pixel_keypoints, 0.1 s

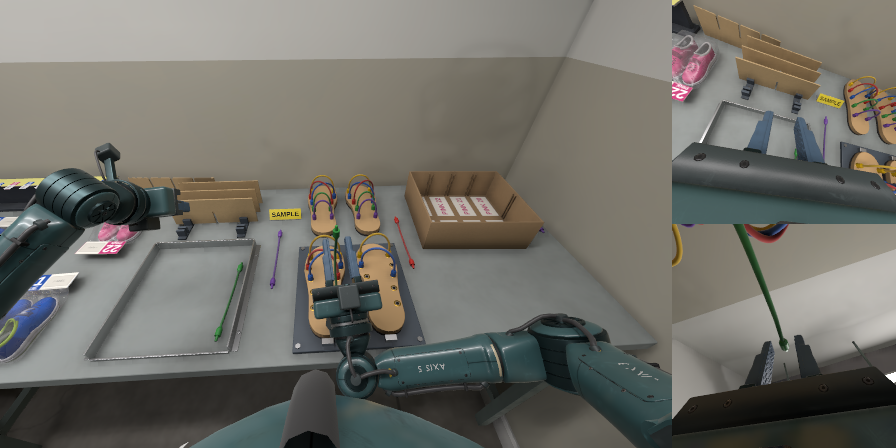R 2 39 476, -15 -93 33, -98 11 -14, 30. L -338 -33 547, -3 0 100, 99 -12 3, 31. Base. Camera 540, 0 -75 -66

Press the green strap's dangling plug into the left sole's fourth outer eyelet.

R510623520504523514494525523 L296469499 B500500500
